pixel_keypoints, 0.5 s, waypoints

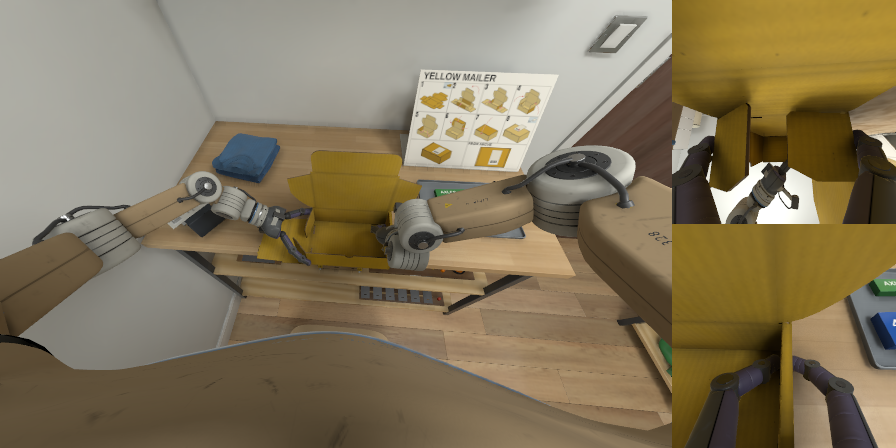R 154 10 669, 6 -20 98, 100 7 -5, 5, tips 0 -11 144, 0 11 145. L -68 35 653, 82 36 43, 9 -84 53, 126, tips 0 81 141, 0 -83 141. Base. Head 5 57. Camera 601, 0 -54 -84

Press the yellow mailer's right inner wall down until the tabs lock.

R557520504547504503552505503t500506498i500490496 L439495498481486499474551500t500525480i500478485
